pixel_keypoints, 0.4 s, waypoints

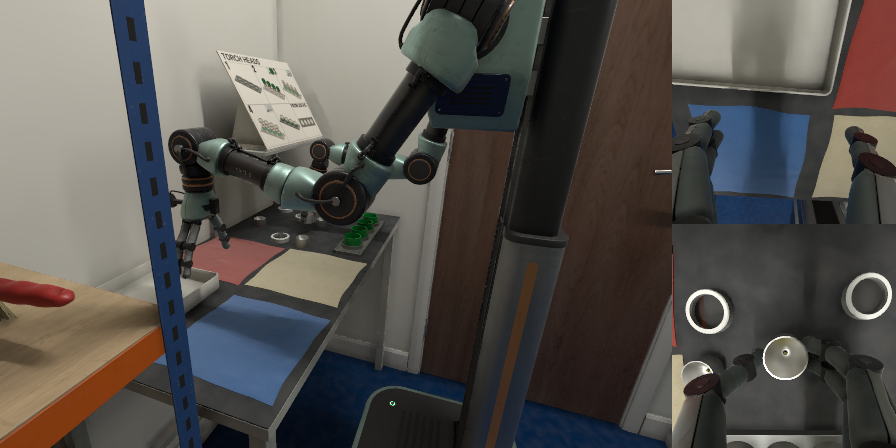R -99 -31 1261, -24 89 39, 30 -31 90, 38, tips 0 -27 146, 12 27 147, -12 28 147. L -283 68 786, -3 94 34, 32 -31 90, 126, tips 0 75 145, 12 -74 147, -12 -74 147. Base. Camera 1216, 3 -94 -34

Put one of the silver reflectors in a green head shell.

R492435470485490465484484457t500507498i500495499m500495499 L364466500389527500346567500
